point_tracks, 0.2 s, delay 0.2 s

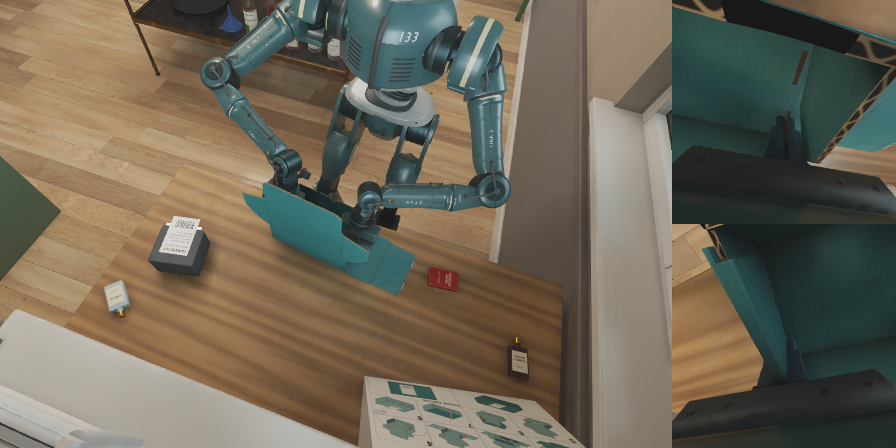R -164 -12 1101, -18 70 69, 89 42 -19, 9. L 40 90 1067, -22 77 60, 89 41 -20, 2. Base. Camera 1722, 4 -51 -86
0: (283.5, 188.3, 1.018)
1: (276.0, 217.1, 1.104)
2: (284.2, 221.1, 1.098)
10: (359.5, 222.1, 0.995)
11: (352.2, 255.8, 1.065)
12: (345.2, 252.5, 1.069)
base: (0.000, 0.000, 0.000)

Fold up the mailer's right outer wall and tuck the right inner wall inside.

0: (287.0, 194.6, 1.035)
1: (275.5, 219.7, 1.123)
2: (283.7, 224.6, 1.119)
10: (360.5, 219.5, 0.991)
11: (356.4, 255.1, 1.058)
12: (342.6, 248.6, 1.067)
